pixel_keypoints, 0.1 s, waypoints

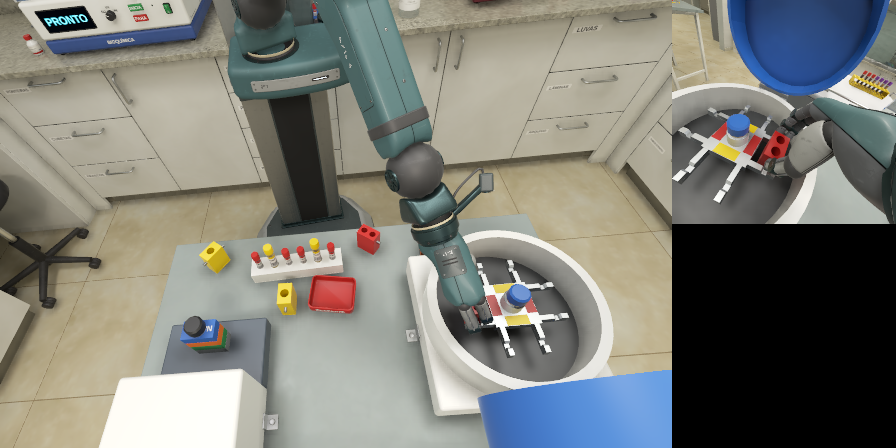R 217 122 531, 45 52 72, 4 80 -60, 39, tips 15 19 125, 24 73 125, 6 74 125. Base. Camera 669, -8 -59 -80

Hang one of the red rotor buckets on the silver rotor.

R620572519629598510638638527t500503500i500499500m500498500 B500500500
